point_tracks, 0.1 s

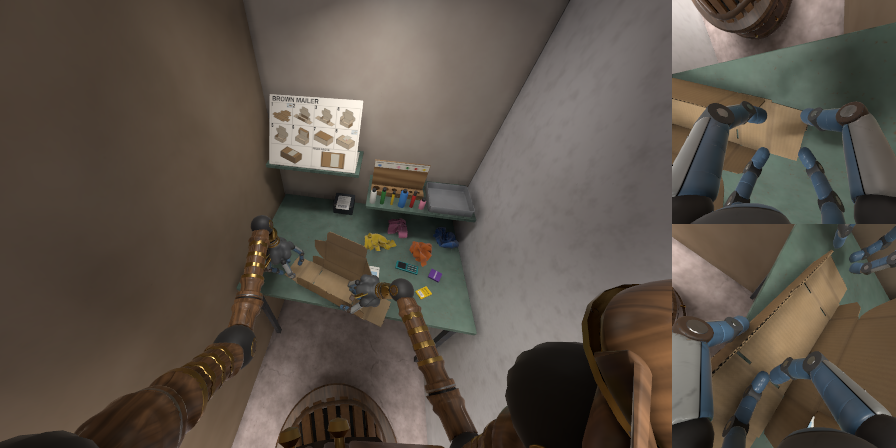R 65 294 987, -56 24 79, 43 -73 52, 137, tips 0 -77 179, -13 0 156, -3 80 178, -45 -1 177. L -214 202 1047, 24 69 68, -89 44 -14, 72, tips 0 46 179, 46 0 179, 0 -46 179, -46 0 179. Base. Head -8 47. Camera 973, 0 -67 -74
0: (368.3, 289.7, 0.892)
1: (342.3, 306.3, 0.945)
2: (356.6, 274.4, 1.028)
3: (0.000, -0.077, 0.179)
4: (-0.013, 0.000, 0.156)
5: (-0.003, 0.080, 0.178)
6: (-0.045, -0.001, 0.177)
10: (278.6, 250.6, 0.966)
11: (280.1, 270.8, 1.041)
12: (298.1, 261.6, 1.053)
13: (0.000, 0.046, 0.179)
14: (0.046, 0.000, 0.179)
15: (0.000, -0.046, 0.179)
16: (-0.046, 0.000, 0.179)
base: (0.000, 0.000, 0.000)
head: (-0.145, 0.828)

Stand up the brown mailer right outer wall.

0: (369.2, 291.7, 0.893)
1: (343.7, 309.7, 0.946)
2: (356.6, 274.4, 1.029)
3: (0.000, -0.095, 0.178)
5: (0.008, 0.072, 0.180)
6: (-0.062, 0.001, 0.180)
10: (278.6, 250.6, 0.966)
11: (280.2, 270.8, 1.041)
12: (298.1, 261.6, 1.054)
14: (0.047, 0.001, 0.179)
15: (0.000, -0.047, 0.179)
